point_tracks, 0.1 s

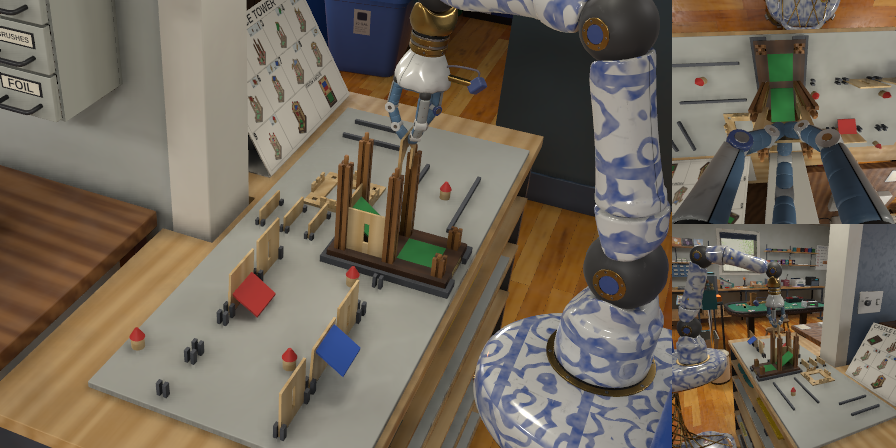R 126 -147 1513, -12 83 55, -81 23 -53, 0, tips 0 -5 146, 6 3 145, -9 6 146. Base. Camera 991, 4 -82 -57
0: (423.6, 66.0, 1.448)
1: (416.0, 132.3, 1.518)
2: (406.6, 134.5, 1.508)
3: (0.000, -0.005, 0.146)
4: (0.006, 0.003, 0.145)
5: (-0.009, 0.006, 0.146)
base: (0.000, 0.000, 0.000)

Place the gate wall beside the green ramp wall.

0: (422.8, 82.9, 1.455)
1: (417.6, 145.4, 1.534)
2: (401.0, 149.8, 1.515)
3: (0.000, 0.015, 0.133)
4: (-0.016, -0.010, 0.127)
5: (0.016, -0.009, 0.127)
